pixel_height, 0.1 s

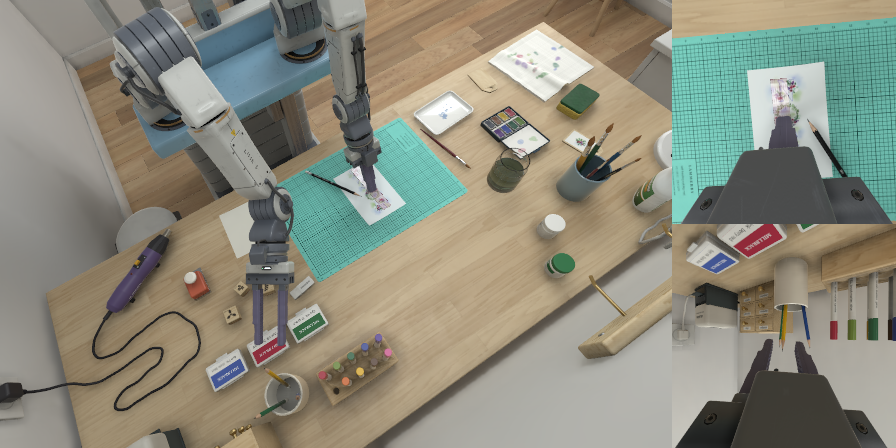R -175 668 88, -2 36 -93, 100 -8 -5, 32. L 28 821 490, 18 94 -29, -85 0 -53, 0. Camera 839, -7 90 42, 100 8 0

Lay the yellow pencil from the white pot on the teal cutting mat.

R268348165 L370186016500500500500
